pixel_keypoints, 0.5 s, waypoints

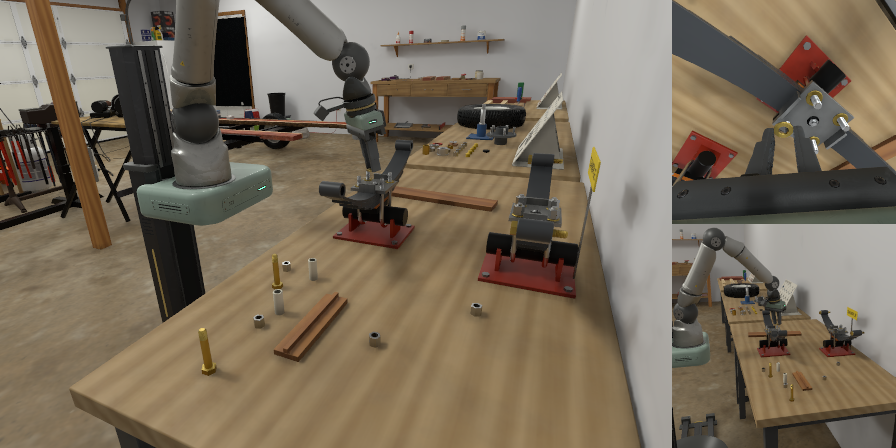R 84 -135 941, 24 88 42, -31 -34 89, 21. Base. Camera 1216, -3 -93 -37

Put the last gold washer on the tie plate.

R535337518548415527545412507 B500500500
